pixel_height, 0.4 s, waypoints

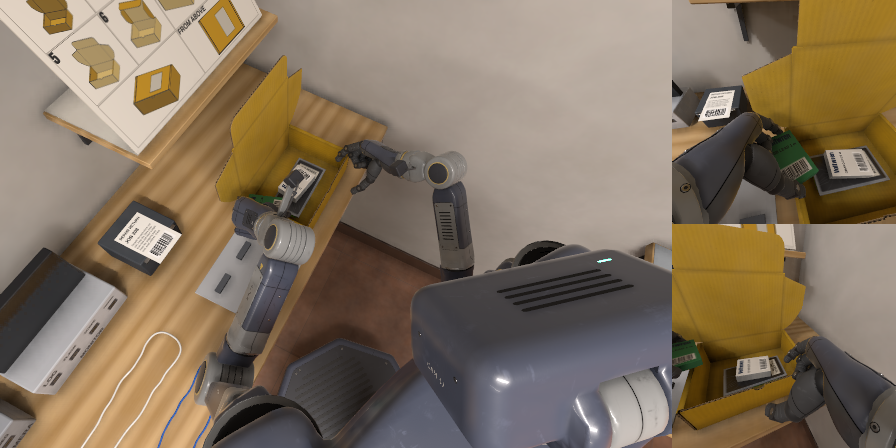R 114 767 504, -57 82 -12, -42 -17 89, 48, tips 15 4 124, 15 89 125, 6 44 74, -10 41 66, -21 39 60. L -70 771 404, 22 83 51, 95 -7 -30, 57, tips 16 3 125, 15 -95 126, 6 -45 63, -10 -43 56, -22 -42 51. Base. Camera 889, 10 90 43, 99 -11 0

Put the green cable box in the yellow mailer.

R347172122500500500499t500500500i500500500m500500500r500500500l500500499 L298166114514515503486t500486502i501515501m500500500r500500500l501501501 B500500500
